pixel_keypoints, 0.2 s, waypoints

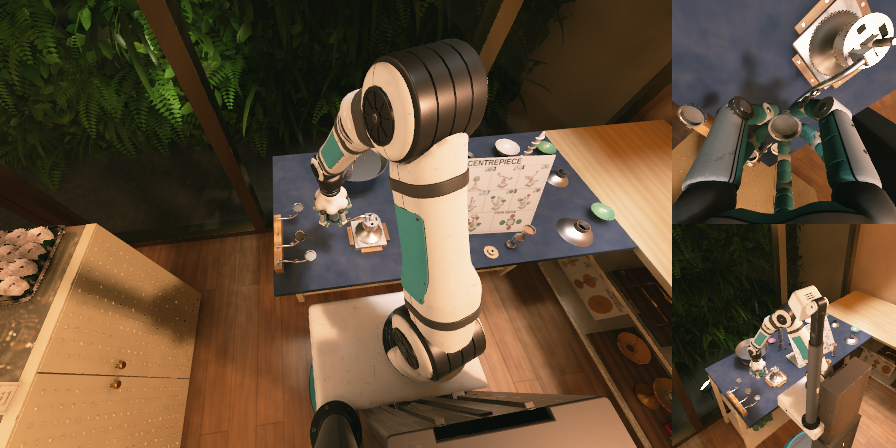R -10 -25 879, 4 50 87, 5 87 -50, 34, tips 0 -25 147, 24 -8 146, 16 21 146, -14 20 147, -22 -7 146. Base. Camera 896, 0 -53 -85

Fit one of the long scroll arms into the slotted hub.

R494457505496481500496496508t501512494i484506492m492485492r509488493l513503494 B500500500
